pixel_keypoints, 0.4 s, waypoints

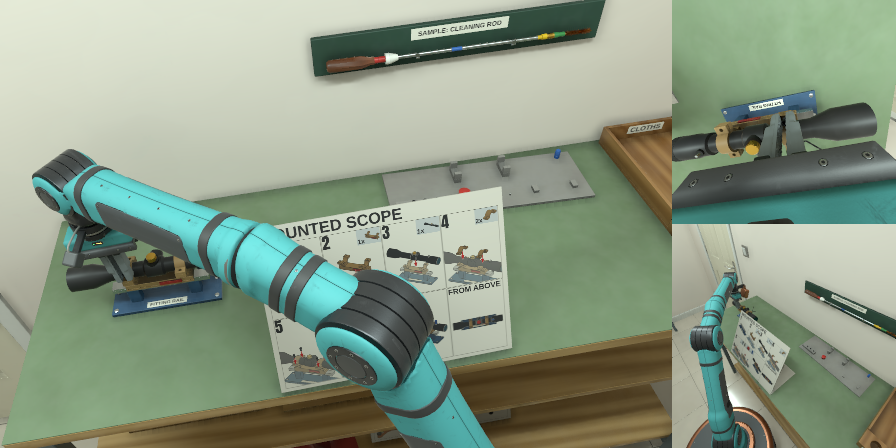R -397 93 1047, 13 72 69, -98 19 -2, 8. Base. Camera 1757, -7 -69 -72

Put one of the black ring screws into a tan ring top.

R262507502297572503280577502 B500500500
